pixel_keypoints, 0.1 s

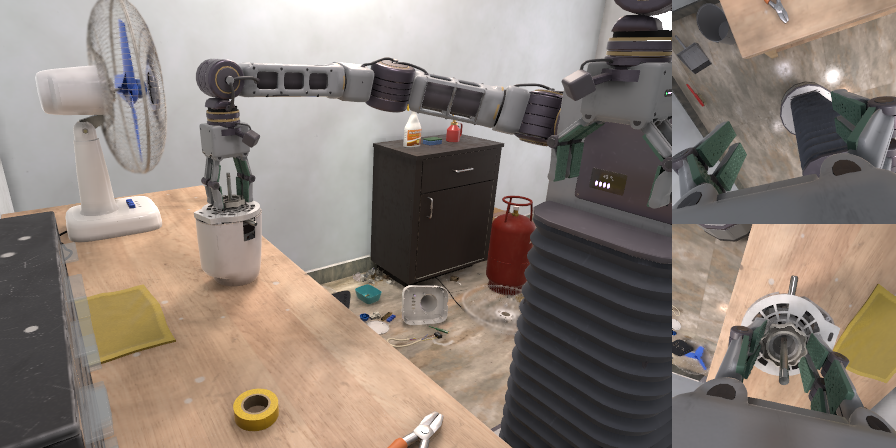R -220 -60 980, 0 93 36, -77 23 -60, 55. L 332 -41 574, 0 93 36, -51 -31 80, 112. Camera 490, 0 -93 -36

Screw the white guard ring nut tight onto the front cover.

R389372501411455489377461514 L792295499722429500828470500
